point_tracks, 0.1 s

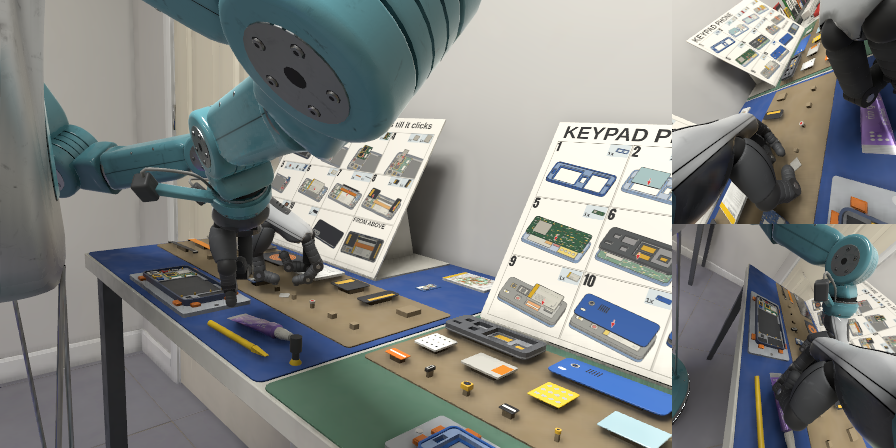R -124 88 640, -3 98 19, -6 -19 98, 0, tips 22 44 80, 18 48 125, 6 44 74. L -73 92 781, -2 98 19, -100 -3 4, 8, tips 17 -31 106, 18 -63 108, 7 -43 74. Base. Camera 252, 4 -98 -19
0: (232.1, 197.3, 0.618)
1: (231.2, 298.9, 0.631)
2: (233.4, 293.5, 0.650)
3: (0.022, 0.044, 0.080)
4: (0.018, 0.048, 0.125)
5: (0.006, 0.044, 0.074)
10: (285.5, 205.1, 0.758)
11: (275.8, 285.5, 0.782)
12: (294.5, 286.1, 0.781)
13: (0.017, -0.031, 0.106)
14: (0.018, -0.063, 0.108)
15: (0.007, -0.043, 0.074)
base: (0.000, 0.000, 0.000)

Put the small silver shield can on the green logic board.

0: (232.0, 197.4, 0.618)
1: (231.1, 299.0, 0.630)
2: (233.2, 293.6, 0.650)
3: (0.022, 0.044, 0.081)
4: (0.017, 0.049, 0.125)
10: (284.8, 212.7, 0.760)
11: (275.2, 292.8, 0.783)
12: (293.8, 293.3, 0.783)
14: (0.018, -0.063, 0.107)
15: (0.007, -0.043, 0.073)
